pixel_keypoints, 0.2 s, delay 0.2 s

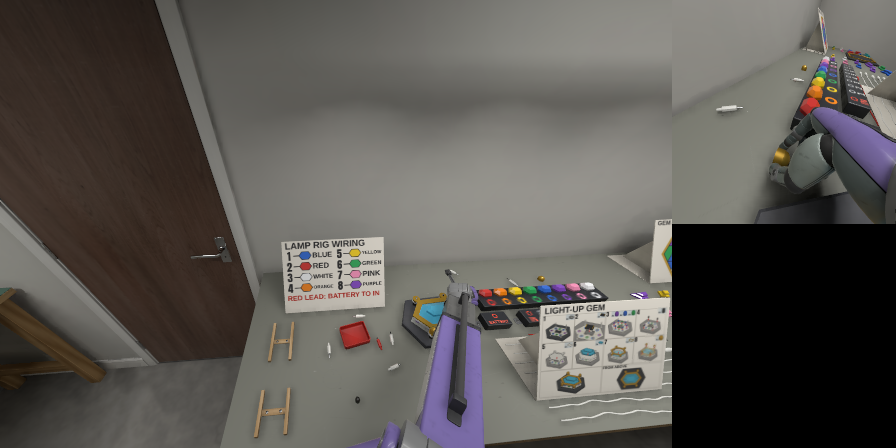R 537 314 990, -5 46 89, 99 -8 10, 7, tips 15 29 122, 15 65 123, 6 36 87, -9 31 78, -18 32 70. Base. Camera 1703, 0 -82 -57

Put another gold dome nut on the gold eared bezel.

R636595498619604499621603497t501513495i502488497m501497493r500498493l503499493 B500500500
